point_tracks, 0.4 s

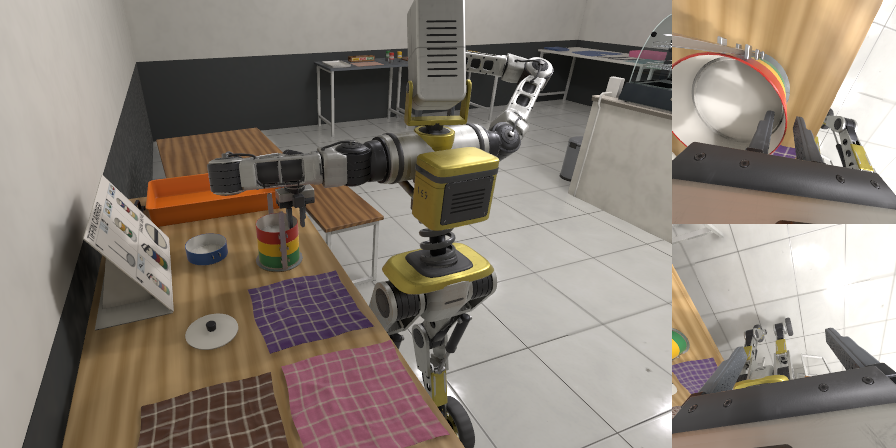R 329 -339 1439, 0 88 48, 93 -18 32, 110. L -125 -1 1353, 1 88 48, 92 -19 34, 28. Base. Camera 760, 0 -88 -48
0: (436.7, 85.3, 1.382)
1: (416.0, 124.1, 1.418)
2: (449.2, 120.1, 1.460)
10: (293.6, 187.9, 1.296)
11: (302.8, 221.4, 1.361)
12: (288.3, 224.2, 1.345)
base: (0.000, 0.000, 0.000)

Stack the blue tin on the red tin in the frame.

10: (292.9, 175.0, 1.276)
11: (302.7, 209.4, 1.342)
12: (287.1, 212.4, 1.324)
